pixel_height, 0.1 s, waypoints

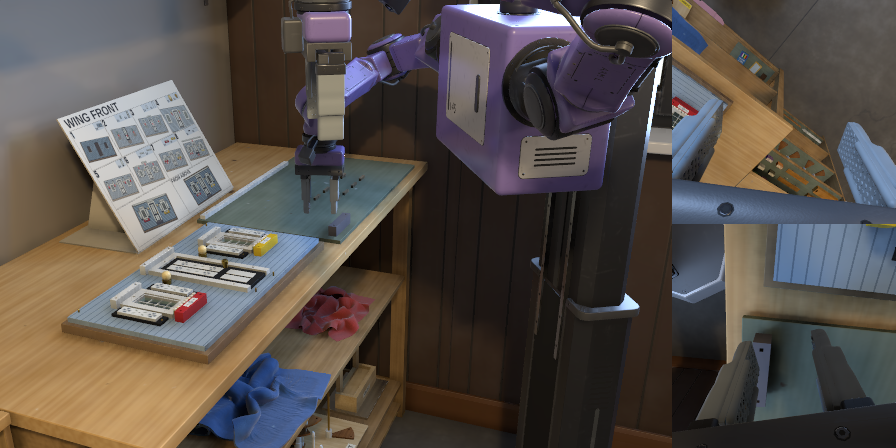R -35 522 1404, 0 100 0, -100 0 8, 44. L -15 204 846, 0 100 0, 15 0 -99, 94. Base. Camera 600, 0 37 93, 100 1 0

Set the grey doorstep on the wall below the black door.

R326204078500521499500 L323117396 B500500500
